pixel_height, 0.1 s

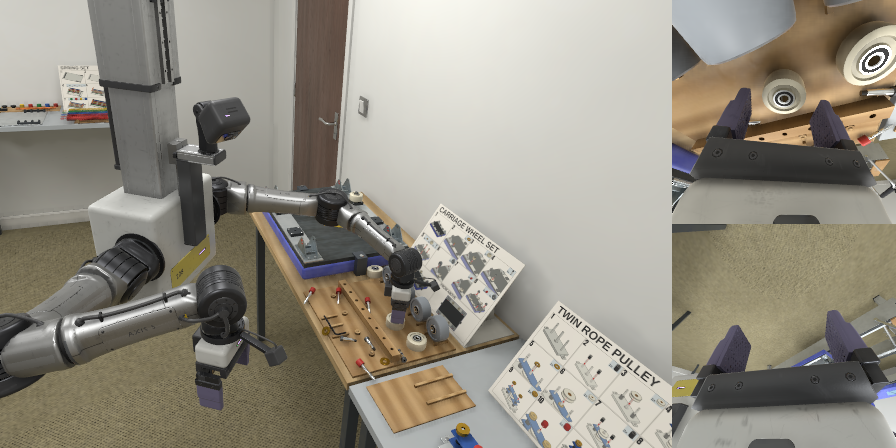R -148 617 590, 0 100 0, -23 0 -97, 94. L 247 876 1138, 0 100 0, -13 0 -99, 74. Base. Camera 932, 3 46 89, 100 -7 0

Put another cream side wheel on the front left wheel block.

R224377315 L395316031500500501500 B500500500
